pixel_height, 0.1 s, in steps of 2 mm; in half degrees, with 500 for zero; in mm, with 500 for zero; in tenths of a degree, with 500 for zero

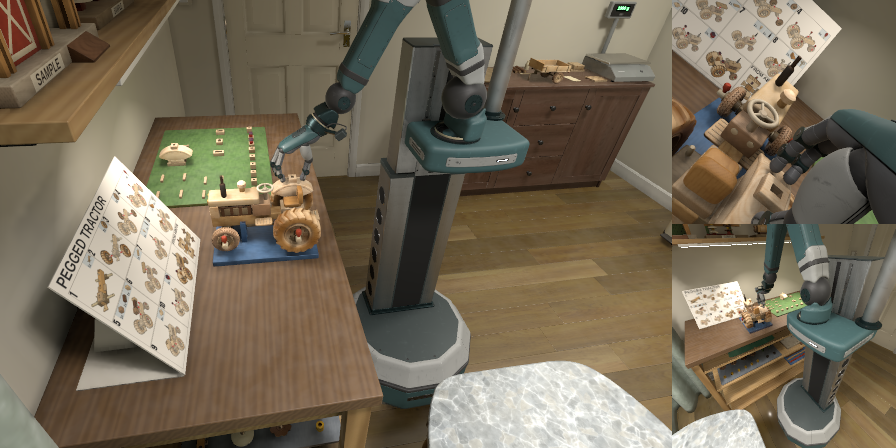R -92 551 955, -4 100 -6, -99 -5 -16, 38, tips 15 21 124, 25 73 125, 6 74 125. Base. Camera 1560, 3 59 80, 100 -4 0

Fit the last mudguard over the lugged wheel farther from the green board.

R292173508500500500499t500500500i499500500m501498500 B500500500
